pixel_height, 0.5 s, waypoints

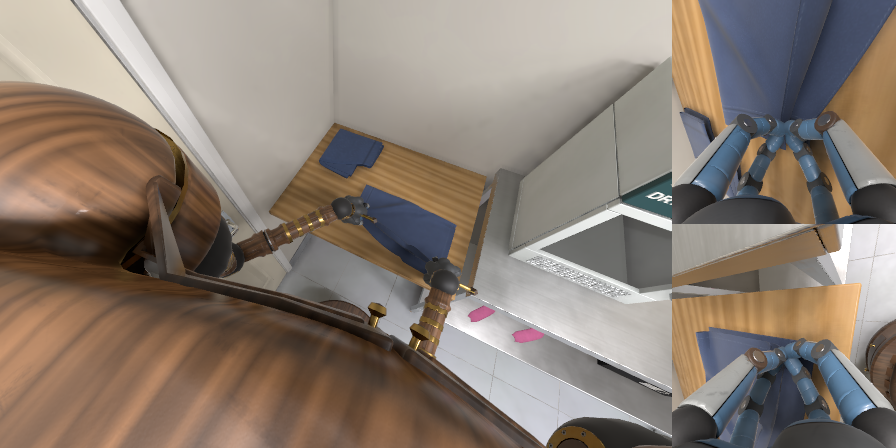R 443 943 245, 38 85 35, -87 46 -17, 0, tips 0 -2 177, 12 2 177, 2 12 176, -13 -1 177. L 109 945 540, 32 84 44, 34 33 -88, 2, tips 0 11 173, 9 1 172, 2 -11 173, -11 3 172. Base. Camera 972, 0 90 44, 100 0 0

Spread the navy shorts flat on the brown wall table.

R439271029500500500500t500526480i464498472m499466474r537501472 L357210027500500500498t500485490i474499481m498527480r526497481 B500500500
